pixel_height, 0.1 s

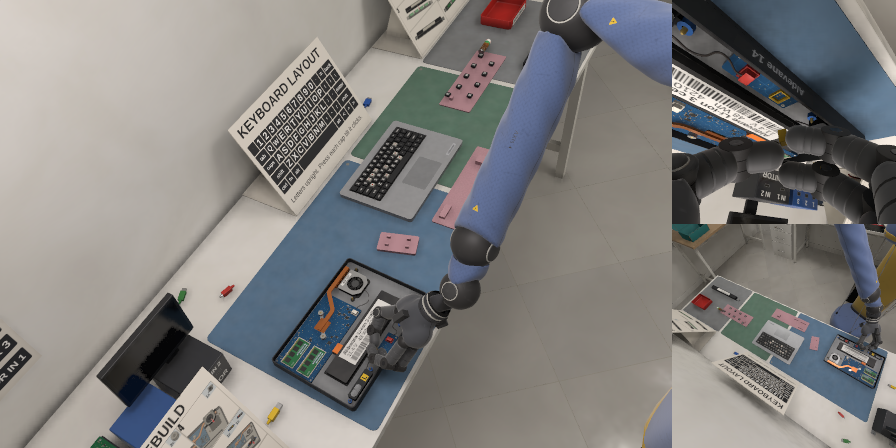R -91 1181 622, -70 71 -5, 16 8 -98, 0, tips 0 -12 159, 15 11 161, -15 7 158. Base. Camera 1239, -11 77 63, 99 14 0

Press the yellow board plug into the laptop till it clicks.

R371347056504487499500t500503498i500496498m500500500 B500500500
